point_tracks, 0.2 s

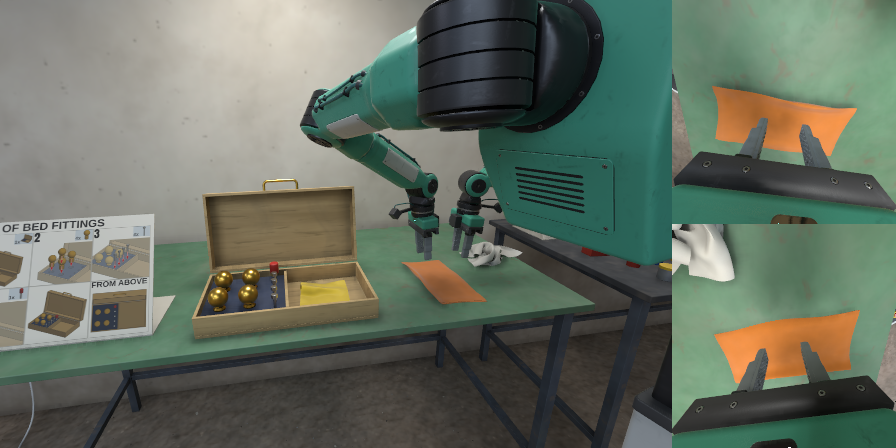R 382 81 1033, -7 95 30, 18 31 -93, 46. L 266 85 1014, 12 94 32, -18 -29 94, 45. Base. Camera 494, -2 -95 -30
0: (466.6, 211.8, 0.996)
1: (453.6, 245.3, 1.063)
2: (464.9, 253.4, 1.002)
10: (421.4, 213.5, 0.976)
11: (418.4, 247.3, 1.045)
12: (427.5, 255.3, 0.984)
base: (0.000, 0.000, 0.000)

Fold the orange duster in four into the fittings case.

0: (464.1, 213.8, 0.997)
1: (451.2, 247.2, 1.064)
2: (462.3, 255.5, 1.002)
10: (423.5, 215.6, 0.979)
11: (420.4, 249.1, 1.048)
12: (429.6, 257.3, 0.987)
